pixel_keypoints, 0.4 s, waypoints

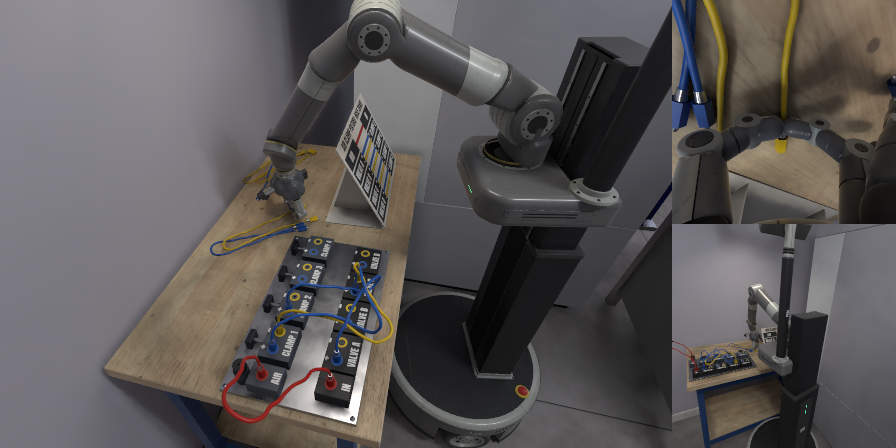R -141 -45 1185, 2 60 80, -55 -66 51, 0, tips 0 -12 159, 30 116 165, 0 9 161, -30 115 165. Base. Camera 747, -2 -76 -65

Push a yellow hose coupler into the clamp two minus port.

R451429482458472481453463486t500511493i500487508m500483490r500491506 B500500500
